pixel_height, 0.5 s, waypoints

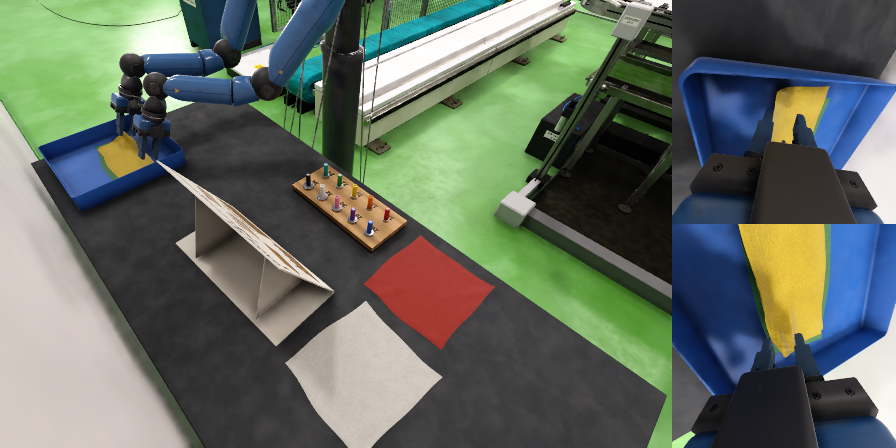R -702 736 1058, -33 89 -31, -64 -46 -61, 30. L -584 736 933, -33 89 -31, -65 -45 -61, 30. Base. Camera 786, 2 75 66, 100 -3 0

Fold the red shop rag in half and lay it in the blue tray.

R128103137 L151125137
